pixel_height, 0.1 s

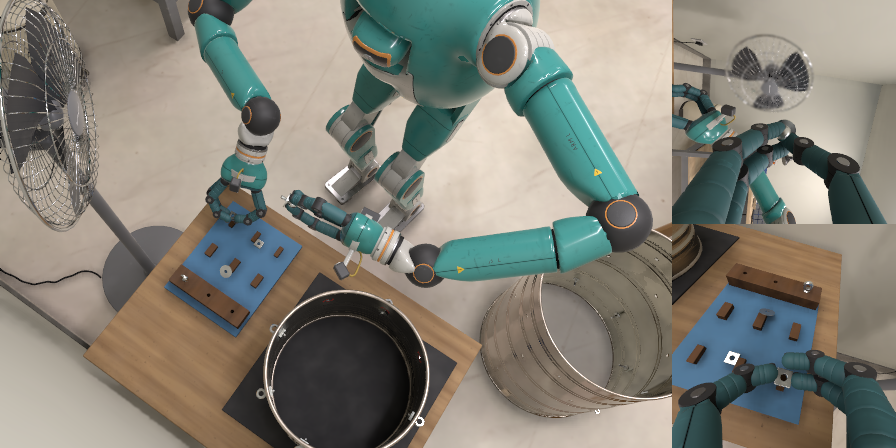R -165 1212 467, -29 73 -61, -95 -15 27, 7, tips 0 -14 129, 12 6 129, -12 14 130. L -23 969 408, -90 -6 44, 2 -99 -10, 0, tips 0 6 144, 12 -7 146, -12 -1 145. Base. Camera 1253, 4 93 36, 100 -4 0

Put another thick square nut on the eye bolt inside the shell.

R226216070501504490497t500502499i500500500m500498499 L297201284t500491495i500508496m500506497 B500500500
